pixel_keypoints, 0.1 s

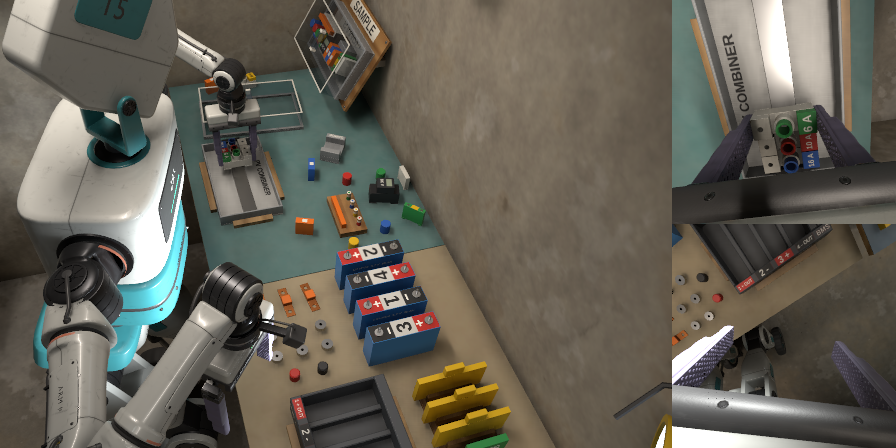R -145 258 992, -6 66 75, -40 67 -63, 128. L -261 -175 1660, -5 66 75, -95 19 -23, 75. Base. Camera 1187, 6 -66 -75

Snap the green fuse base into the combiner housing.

L397345502384403502416395501 B500500500
